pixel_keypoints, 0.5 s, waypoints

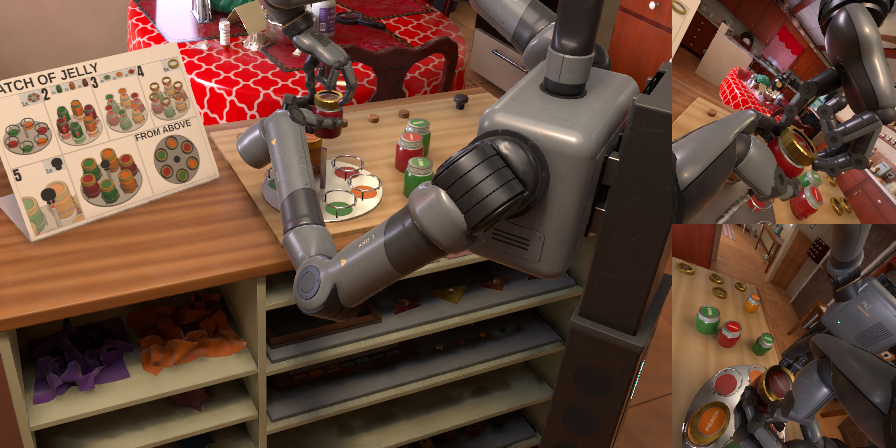R -16 -260 1591, -5 83 55, 94 23 -27, 50, tips 15 15 124, 27 82 125, 6 81 125, -14 43 56. L -15 -220 1613, 86 -5 51, 47 50 -73, 57, tips 16 -14 123, 27 -87 125, 6 -87 124, -13 -40 66. Base. Camera 870, 4 -84 -54

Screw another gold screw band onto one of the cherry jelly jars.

R495218502489296510494314493t505529493i499484498m500487496r500500500 L439335500498345504485328496t503472494i499518498m500518497r500500495 B500500500
